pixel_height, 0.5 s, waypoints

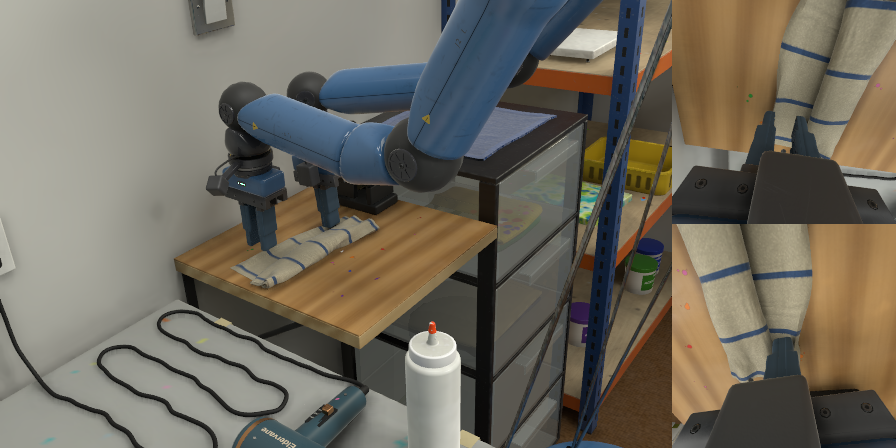R -50 559 1148, 8 99 -6, -76 10 64, 0. L -160 539 1048, 0 100 0, 76 0 -65, 22. Base. Camera 579, -3 44 90, 100 7 0

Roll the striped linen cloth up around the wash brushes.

R329221012501500502520 L260238040 B500500500
